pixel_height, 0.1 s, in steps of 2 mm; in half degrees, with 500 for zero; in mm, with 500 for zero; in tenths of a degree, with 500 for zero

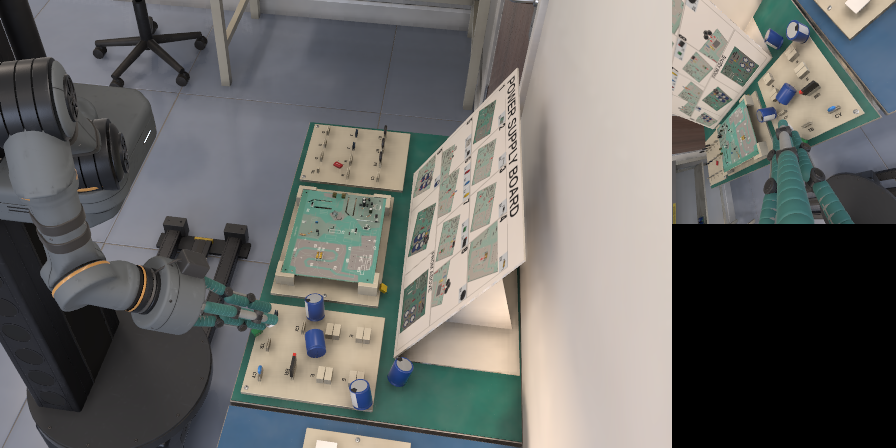R -110 915 660, 72 64 26, 8 29 -95, 16. Base. Camera 1775, 0 73 68, 100 0 0

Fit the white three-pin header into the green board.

R263313430486489505498 B500500500
